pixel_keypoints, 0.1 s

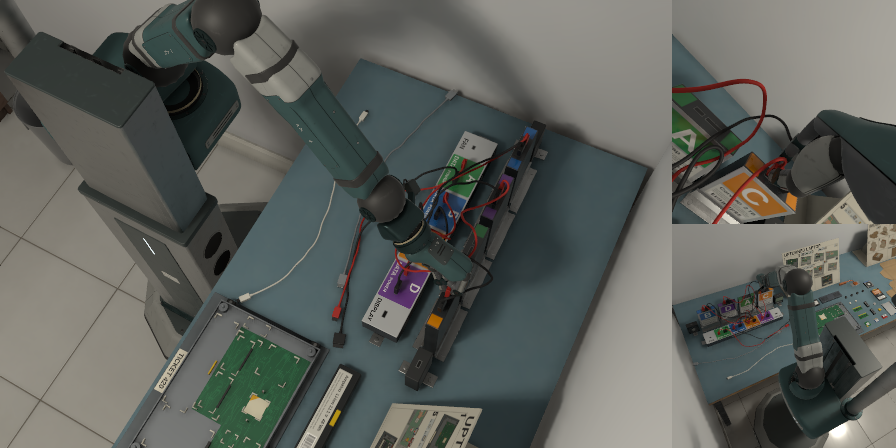R 197 111 1333, 10 58 81, 85 36 -37, 0, tips 15 38 124, 16 56 125, 7 45 62. Base. Camera 1431, -7 -44 -89

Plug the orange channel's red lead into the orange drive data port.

R613535498t502512496i502488496m500500500
